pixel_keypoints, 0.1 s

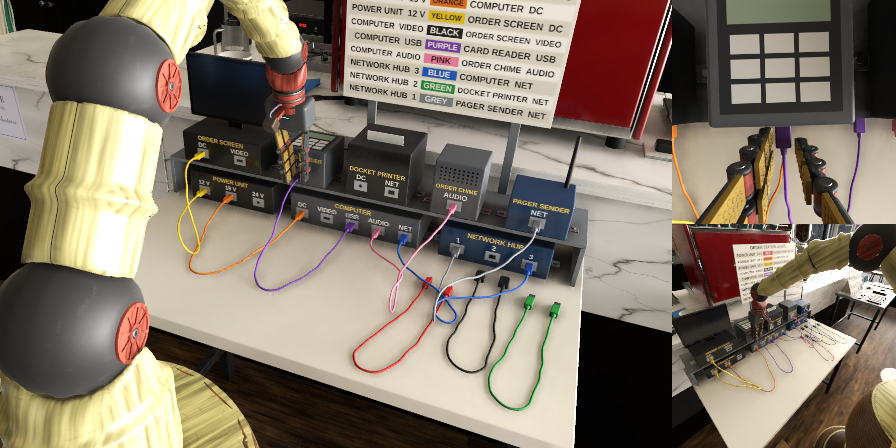R -87 -114 1250, 3 76 65, 93 21 -30, 23. Base. Camera 682, 3 -86 -51

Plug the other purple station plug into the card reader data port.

R455350500450417501470424499 B500500500
